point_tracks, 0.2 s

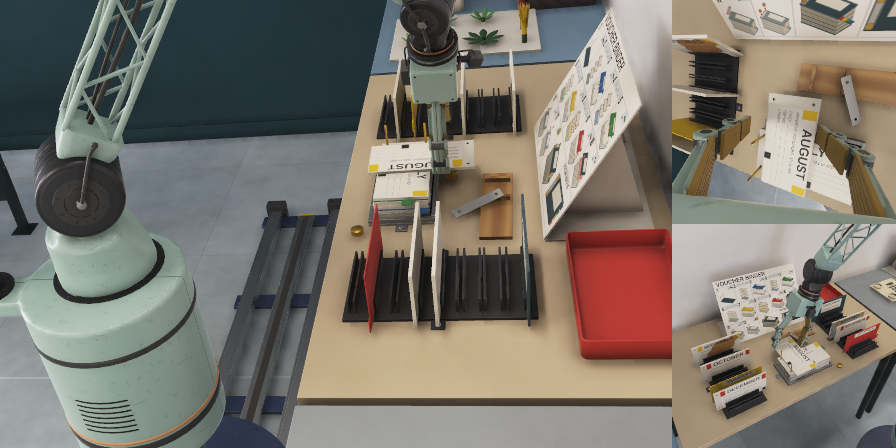R 208 -166 1714, 16 59 79, -8 80 -59, 126. Camera 942, -13 -82 -56
0: (436.3, 96.2, 1.620)
1: (440.5, 112.2, 1.757)
2: (439.9, 167.5, 1.671)

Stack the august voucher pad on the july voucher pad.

0: (439.3, 94.6, 1.636)
1: (443.6, 120.0, 1.770)
2: (443.3, 167.8, 1.669)
